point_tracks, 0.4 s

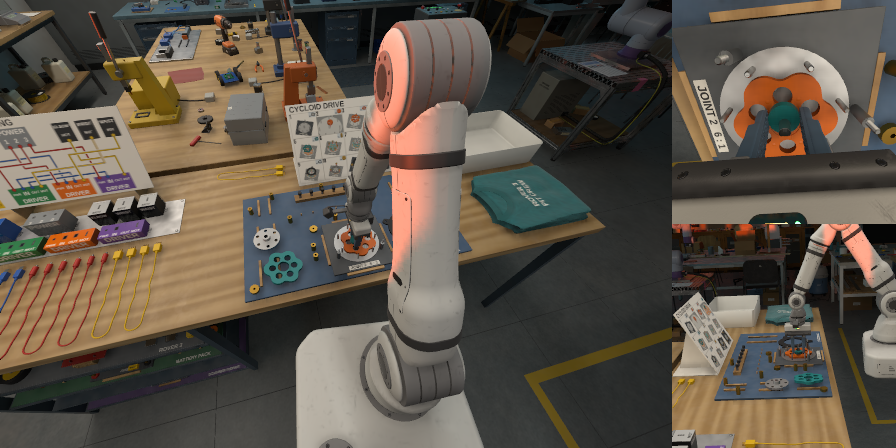R 63 46 805, 0 61 79, -24 -77 60, 33. Base. Head -6 52. Camera 708, 0 -62 -79
0: (357.0, 213.4, 0.710)
1: (356.8, 243.7, 0.789)
2: (352.1, 230.8, 0.821)
base: (0.000, 0.000, 0.000)
head: (-0.112, 0.906)

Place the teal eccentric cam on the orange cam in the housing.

0: (357.0, 213.8, 0.712)
1: (357.2, 245.5, 0.788)
2: (351.6, 229.8, 0.826)
